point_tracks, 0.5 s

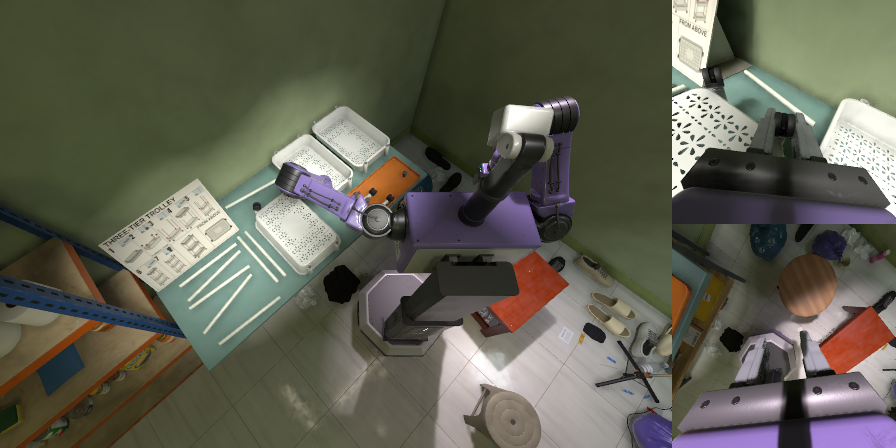R 623 -184 1290, 2 27 96, 100 0 -3, 44. L -237 -172 1365, -88 -6 47, 29 -86 42, 26. Base. Camera 1259, -2 -44 -90
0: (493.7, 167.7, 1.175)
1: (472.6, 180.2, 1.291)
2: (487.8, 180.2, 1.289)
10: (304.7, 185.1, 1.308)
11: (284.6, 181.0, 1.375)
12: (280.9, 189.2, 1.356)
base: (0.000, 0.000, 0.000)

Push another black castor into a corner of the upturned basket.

0: (493.7, 167.6, 1.175)
1: (472.6, 180.2, 1.291)
2: (487.7, 180.1, 1.290)
10: (305.1, 186.9, 1.321)
11: (284.2, 185.1, 1.383)
12: (282.7, 188.6, 1.374)
